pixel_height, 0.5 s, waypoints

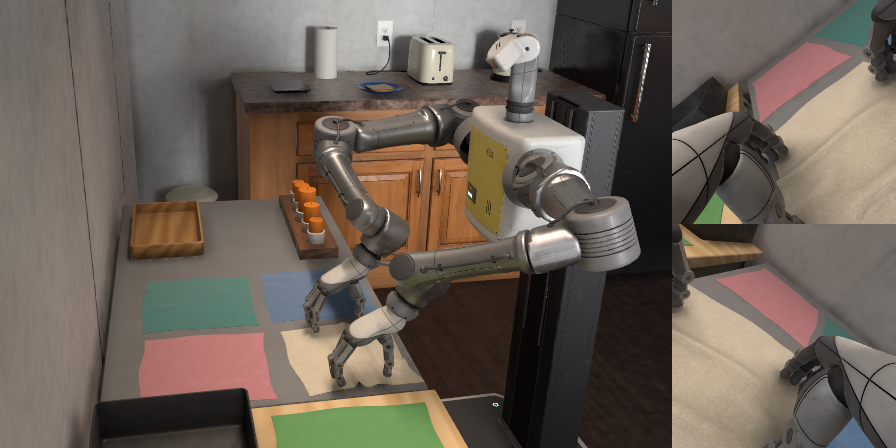R 24 829 1468, 0 100 0, -98 0 -22, 79, tips 11 3 134, 25 98 136, 7 99 136, -12 99 131. L 74 828 1278, -1 100 0, 98 0 21, 78, tips 11 -4 134, 25 -98 136, 7 -98 135, -11 -99 132. Base. Camera 853, 1 38 93, 100 -3 0

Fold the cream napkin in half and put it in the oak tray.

R336325015500500500500t500500501i500500500m500499499r500500500 L362375015500500500501t500500500i500501500m500500500r500500500 B500500500
